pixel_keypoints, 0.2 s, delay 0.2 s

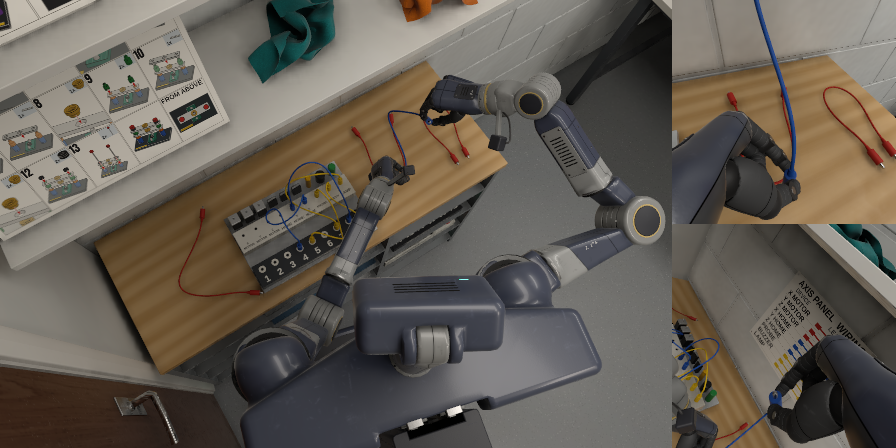R 199 -223 1156, -28 20 94, -89 -42 -17, 3, tips 15 34 124, 16 58 125, 7 45 63, -10 42 56, -22 41 52. L 184 -134 1482, 62 9 78, 39 83 -40, 2, tips 15 -34 124, 16 -58 125, 6 -46 63, -10 -43 56, -22 -42 51. Base. Camera 1444, 1 -32 -95

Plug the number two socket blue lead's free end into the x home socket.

R620305500596344499589339500t501506498i501494498m500499500r500500500l501500500 L523415442543439455540432453t502485495i503517493m500501501r500500500l500500500
